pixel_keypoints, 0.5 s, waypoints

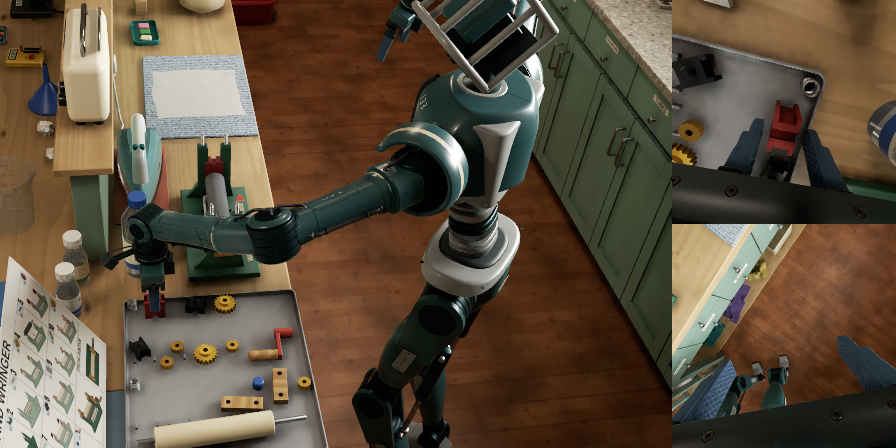R 139 -437 2203, -32 63 71, 50 -52 69, 110. L -380 153 1876, -8 75 66, -20 -66 72, 43. Base. Camera 2286, 9 -75 -65

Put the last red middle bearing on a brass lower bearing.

R573175500 L315546500318598496320618505 B500500500
